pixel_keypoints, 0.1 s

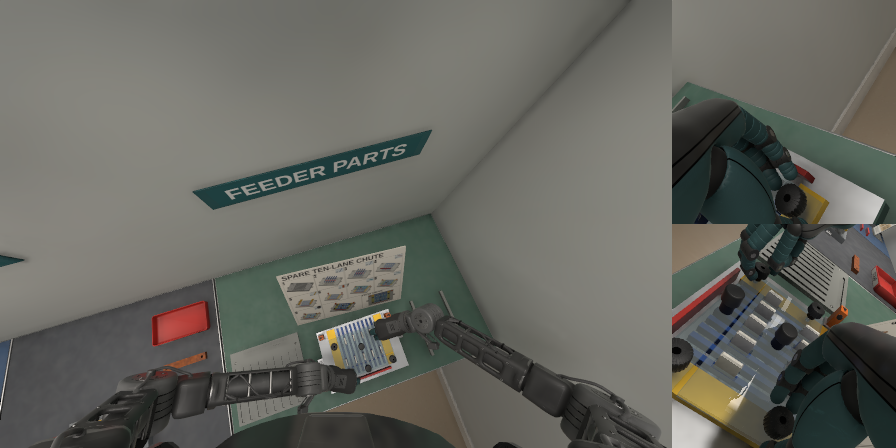R 172 385 852, 0 35 94, -96 27 -10, 32, tips 16 24 125, 24 70 126, 7 70 125, -10 41 64. L 23 523 797, -1 36 93, -98 -21 8, 32, tips 15 -23 124, 24 -70 125, 6 -70 126, -10 -41 65. Base. Head 0 69. Camera 992, 0 -36 -93

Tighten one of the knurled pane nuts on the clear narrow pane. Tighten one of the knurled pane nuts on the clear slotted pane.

R553659501550650503541661498t500500500i500499500m500500500r500500501 L507743499496730495514725504t500500500i500500500m500500500r500500501 B500500500 E500499
